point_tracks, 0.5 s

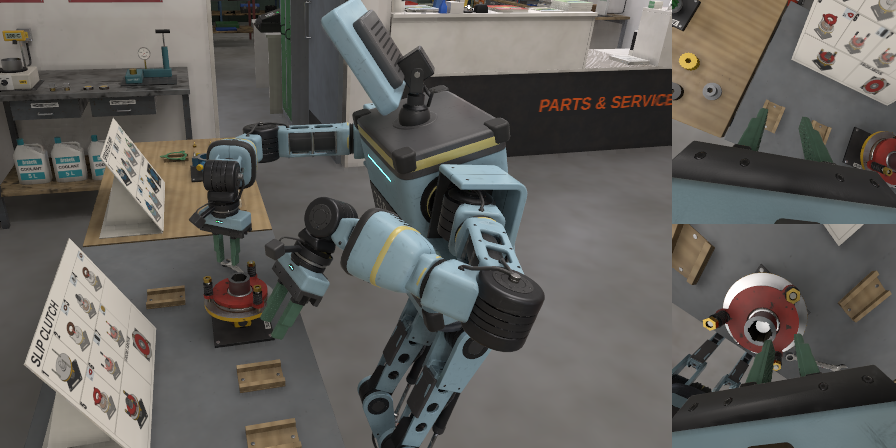R -255 80 1371, -2 89 45, -94 -18 31, 28. L -108 172 1008, -48 86 17, -44 -41 80, 45. Base. Camera 855, 2 -90 -44
0: (223.6, 211.0, 1.317)
1: (235.9, 259.0, 1.364)
2: (217.9, 255.0, 1.379)
10: (305.7, 263.3, 0.988)
11: (266.5, 312.1, 1.034)
12: (279.6, 332.3, 0.982)
base: (0.000, 0.000, 0.000)

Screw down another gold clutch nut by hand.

0: (212.5, 215.2, 1.300)
1: (225.0, 258.5, 1.368)
2: (206.6, 264.9, 1.339)
